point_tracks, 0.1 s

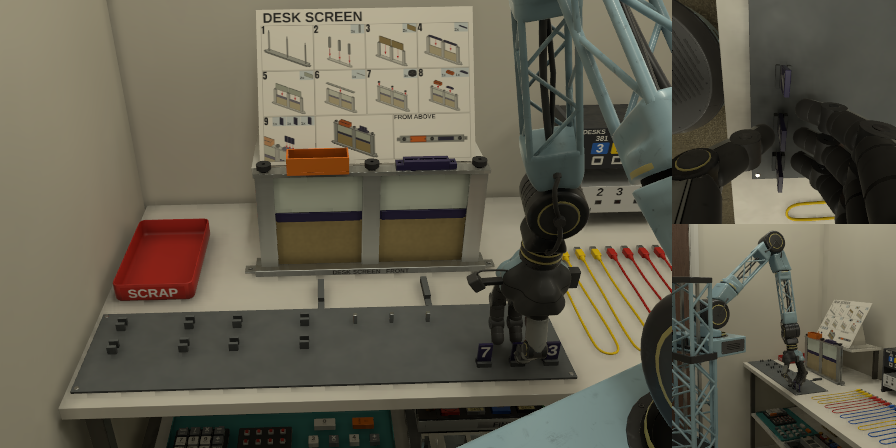R 297 191 1063, 1 80 60, -4 -60 80, 17, tips 0 -21 176, 30 19 178, 0 19 178, -30 19 178. Base. Camera 761, -1 -86 -52
0: (532.1, 285.7, 0.991)
1: (522.3, 349.8, 1.048)
2: (516.2, 332.6, 1.078)
3: (0.000, -0.021, 0.176)
4: (0.030, 0.019, 0.178)
5: (0.000, 0.019, 0.178)
6: (-0.030, 0.019, 0.178)
base: (0.000, 0.000, 0.000)

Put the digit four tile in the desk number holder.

0: (531.9, 285.7, 0.991)
1: (521.1, 346.8, 1.053)
2: (517.0, 335.5, 1.073)
3: (0.000, -0.013, 0.176)
4: (0.030, 0.020, 0.178)
5: (0.000, 0.015, 0.179)
6: (-0.030, 0.018, 0.178)
